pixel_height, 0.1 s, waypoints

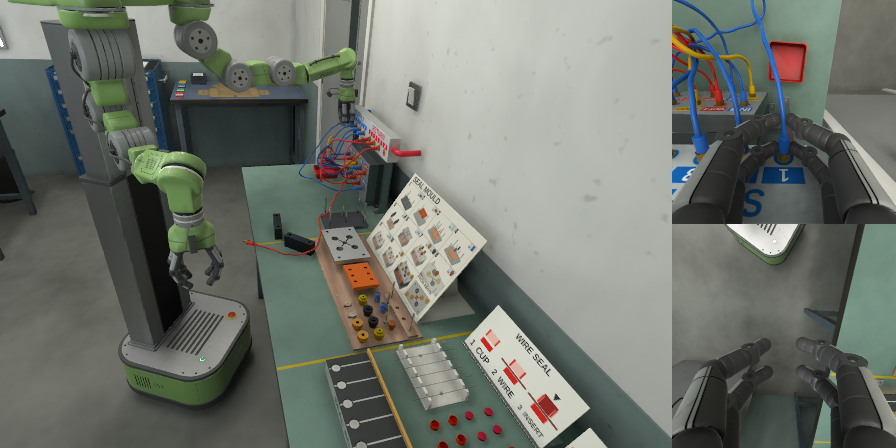R -276 578 678, 0 100 0, 94 0 35, 27, tips 18 -21 147, 18 21 146, -18 22 146, -18 -21 146. L 75 499 1684, 5 100 2, -25 0 97, 2, tips 18 8 148, 18 -10 148, -18 -11 146, -18 12 147. Base. Camera 756, 3 52 85, 100 -6 0

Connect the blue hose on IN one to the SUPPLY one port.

R199276178500501500501t500499500i500500500m500500500r500500500 L346120258500500499498t500470481i500542471m500538475r500461474 B500501500
